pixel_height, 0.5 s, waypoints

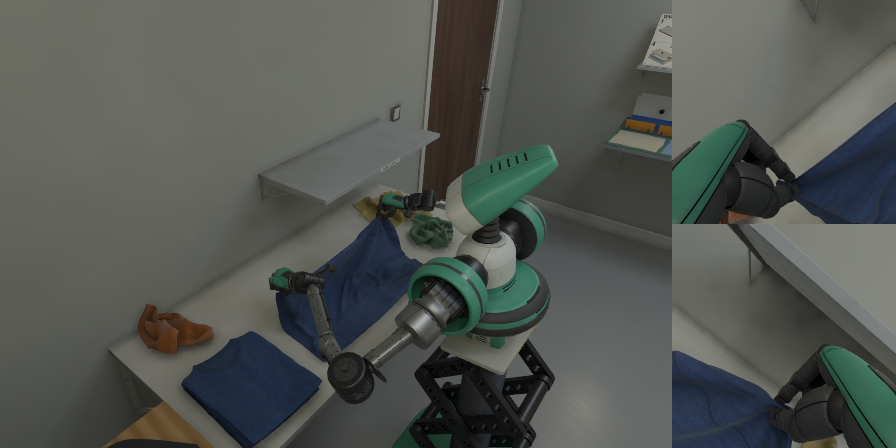R 150 961 1594, -42 87 27, -73 -50 47, 0, tips 15 36 125, 17 51 126, 6 45 62, -10 43 56, -22 42 51. L -190 1003 1202, -24 93 27, 63 36 -69, 0, tips 14 -37 125, 17 -51 125, 6 -45 63, -10 -43 56, -22 -42 51. Base. Camera 1170, -1 53 85, 100 2 0

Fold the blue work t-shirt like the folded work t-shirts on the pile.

R391204275502500502500t502526490i505475488m500500500r500500500l500500500 L292287200505500504500t503475490i505525488m500500501r500500500l500500500 B500500500
